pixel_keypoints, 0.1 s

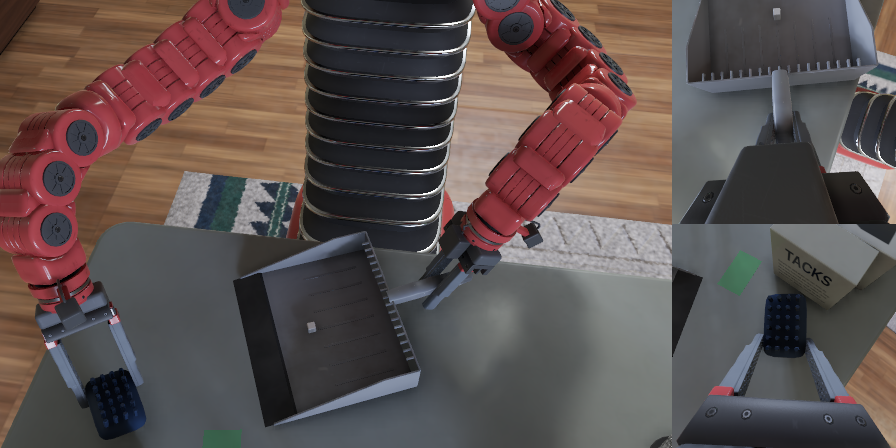R -296 212 849, 23 89 40, -90 35 -26, 59. L 135 102 959, -43 65 63, -27 -76 59, 22. Camera 850, 0 -62 -79

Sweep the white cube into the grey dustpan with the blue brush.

R239661519299754518248788519 L635525500588592493593609506
